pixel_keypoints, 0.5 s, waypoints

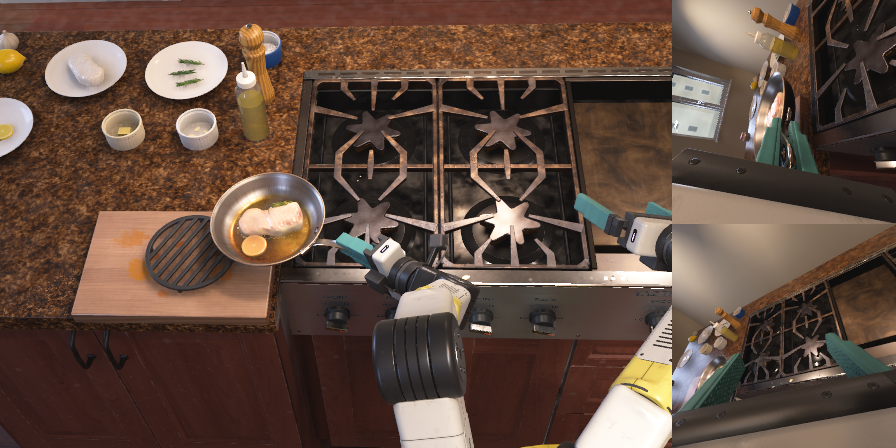R 419 -24 1290, -24 -35 91, 95 10 29, 110. L 19 37 1573, -63 -33 70, 36 67 64, 11. Camera 2348, -7 -60 -80

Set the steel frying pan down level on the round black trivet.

R826518500741468500816481500 L500540525452521513448511516
